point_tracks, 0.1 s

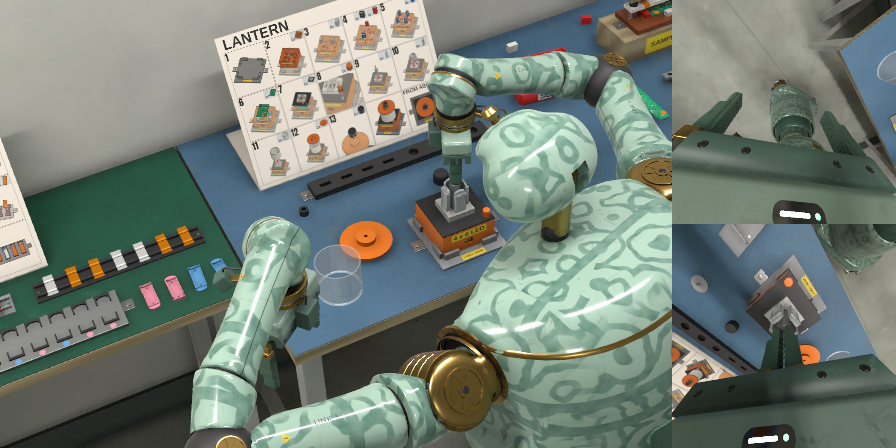R 208 -86 1949, 8 70 71, -2 71 -71, 4. L -63 179 1605, 7 70 71, 45 -65 60, 110. Base. Camera 1471, -7 -71 -71
0: (454.3, 120.8, 1.865)
1: (454.0, 169.0, 1.958)
2: (454.8, 178.6, 1.941)
10: (282.6, 292.5, 1.521)
11: (312.5, 315.8, 1.645)
12: (269.1, 381.2, 1.566)
base: (0.000, 0.000, 0.000)

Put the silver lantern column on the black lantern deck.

0: (454.0, 120.9, 1.865)
1: (453.4, 167.2, 1.962)
2: (454.9, 180.6, 1.938)
10: (282.5, 292.4, 1.521)
11: (312.5, 315.8, 1.645)
12: (269.0, 381.2, 1.566)
